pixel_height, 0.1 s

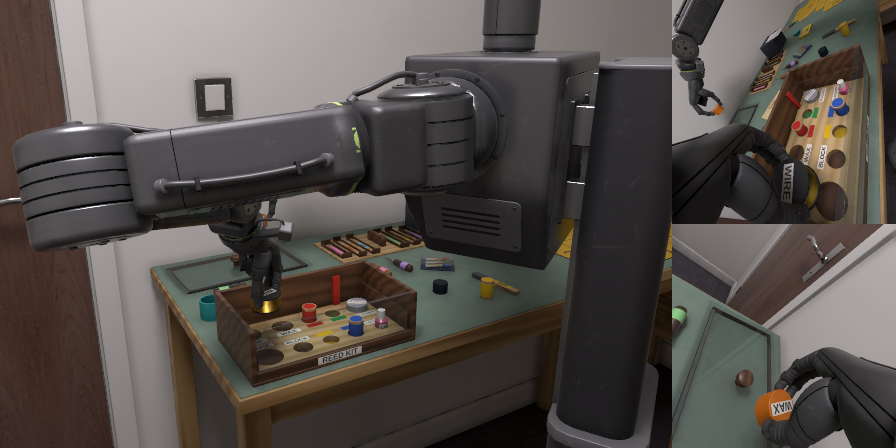R -173 385 1255, 0 99 14, -100 0 2, 30, tips 13 20 105, 20 61 105, 5 62 105, -9 36 47, -18 35 43. L -110 375 819, -1 100 -4, -22 -4 -97, 42, tips 13 -13 104, 20 -67 105, 6 -67 105, -9 -36 47, -18 -35 42. Base. Camera 500, 0 31 95, 100 0 0

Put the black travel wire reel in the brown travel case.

R259216115500500500485t501510498i499496499m500494499r500499500l500500500 L265312092500502500485t500484497i499508499m500508498r500500500l500500500 B500500500
